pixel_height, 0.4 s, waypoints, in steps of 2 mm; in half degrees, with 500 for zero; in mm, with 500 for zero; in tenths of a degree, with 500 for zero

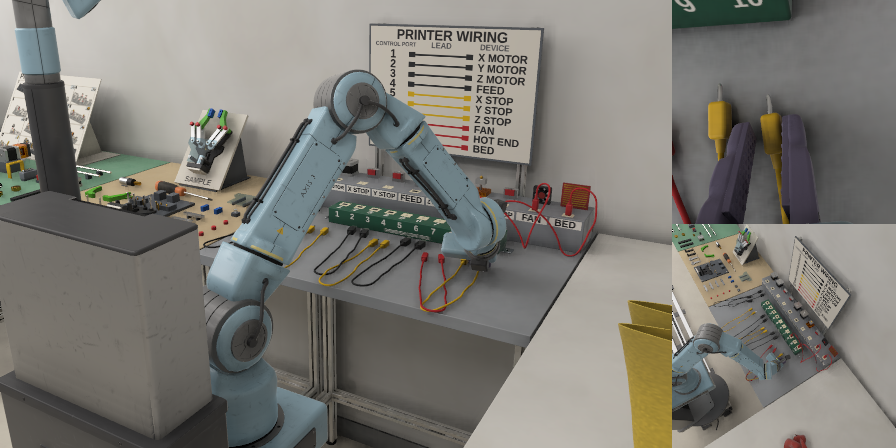R 300 551 1273, 26 68 69, 94 0 -35, 20. Base. Camera 1419, 0 34 94, 100 1 0

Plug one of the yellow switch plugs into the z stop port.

R483261434500500500496 B500500500
